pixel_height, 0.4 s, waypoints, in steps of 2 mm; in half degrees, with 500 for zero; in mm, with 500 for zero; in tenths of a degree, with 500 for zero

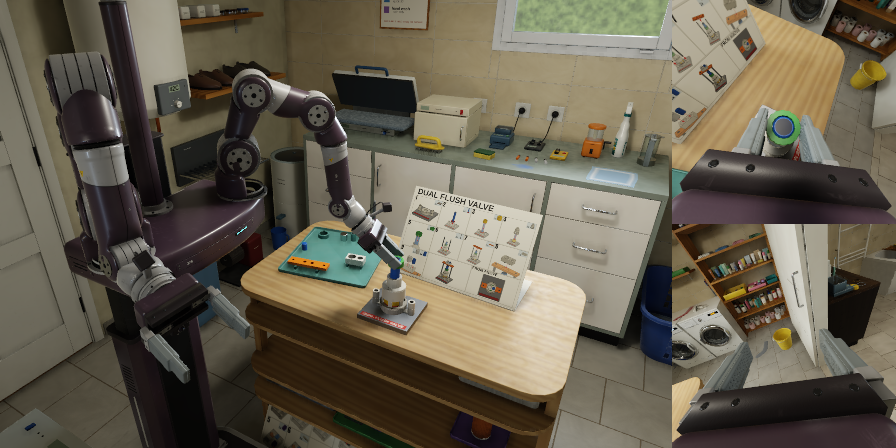R -180 469 537, 73 31 -61, -66 10 -74, 94. L 163 726 1197, 69 70 -19, -26 0 -96, 44. Base. Camera 1746, -1 45 89, 100 1 0

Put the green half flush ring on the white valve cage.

L395269492500500500490 B500500500
